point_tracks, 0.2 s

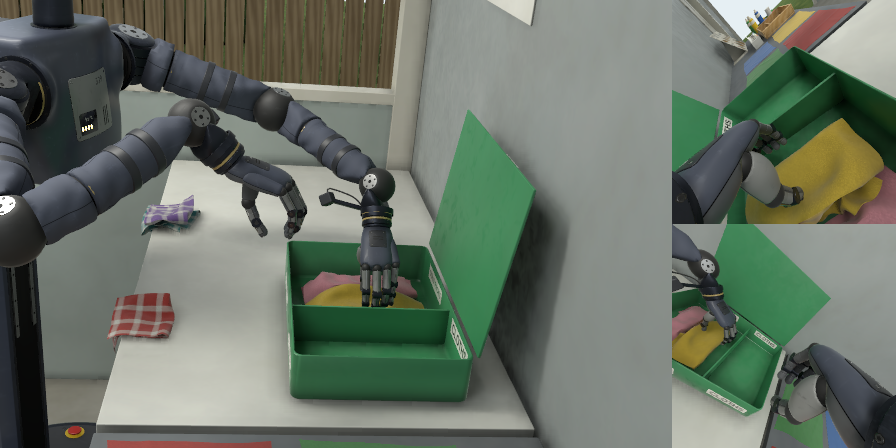R -99 6 1343, 9 91 40, 99 -12 3, 26, tips 15 26 124, 21 67 125, 4 67 125, -12 67 122, -28 69 109. L 60 143 1637, -8 91 40, -7 -40 91, 67, tips 15 -6 125, 21 -88 126, 4 -88 125, -12 -88 122, -27 -90 109. Base. Camera 832, 8 -92 -39
0: (265.1, 157.1, 1.295)
1: (260.6, 228.1, 1.343)
2: (288.5, 224.8, 1.344)
3: (0.015, 0.026, 0.124)
4: (0.021, 0.067, 0.125)
5: (0.004, 0.067, 0.125)
6: (-0.012, 0.067, 0.122)
7: (-0.028, 0.069, 0.109)
10: (371.1, 240.0, 1.590)
11: (362.9, 284.5, 1.677)
12: (367.6, 305.5, 1.598)
13: (0.015, -0.006, 0.125)
14: (0.021, -0.088, 0.126)
15: (0.004, -0.088, 0.125)
16: (-0.012, -0.088, 0.122)
17: (-0.027, -0.090, 0.109)
base: (0.000, 0.000, 0.000)

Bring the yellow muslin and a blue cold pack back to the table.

0: (265.1, 157.0, 1.295)
1: (260.7, 227.9, 1.343)
2: (288.2, 224.7, 1.344)
5: (0.004, 0.066, 0.125)
6: (-0.013, 0.067, 0.122)
10: (370.9, 242.2, 1.591)
11: (362.7, 286.5, 1.678)
12: (367.4, 307.6, 1.599)
17: (-0.028, -0.090, 0.109)
